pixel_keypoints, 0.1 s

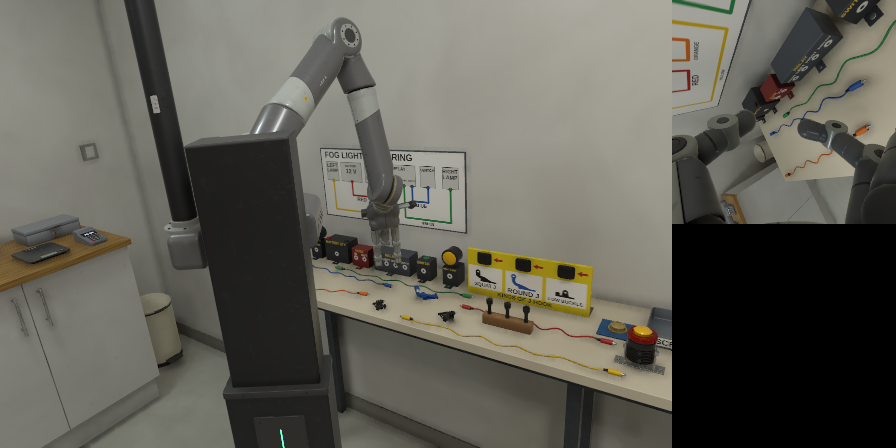R 147 14 1545, 5 40 91, 14 90 -40, 43, tips 0 -43 169, 30 125 157, 0 24 160, -30 124 157. Base. Camera 733, -10 -94 -31

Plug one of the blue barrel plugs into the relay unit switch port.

R543488524542507517543526517t500511489i500500500m500496500r500500500 B500500500
